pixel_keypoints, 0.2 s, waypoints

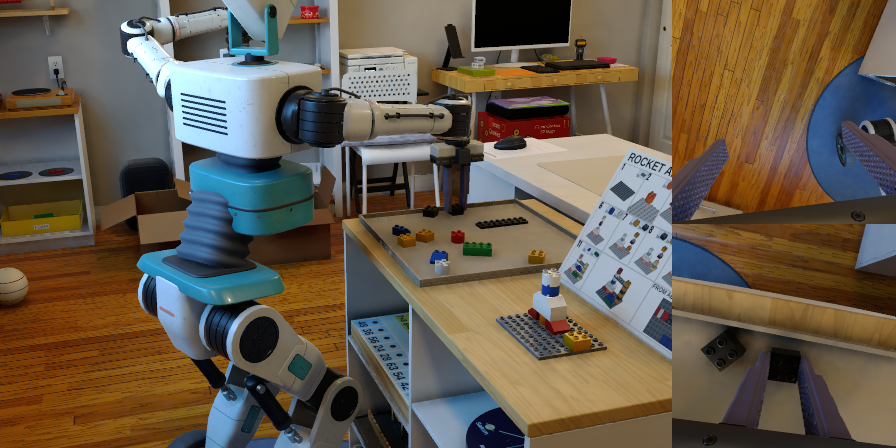R 309 -46 2057, 2 95 32, 96 -11 27, 31. L -271 -336 2303, 3 95 32, 67 22 -71, 128. Base. Camera 640, -3 -95 -32

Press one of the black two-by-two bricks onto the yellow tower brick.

R619403499614470501621469497 B500500500
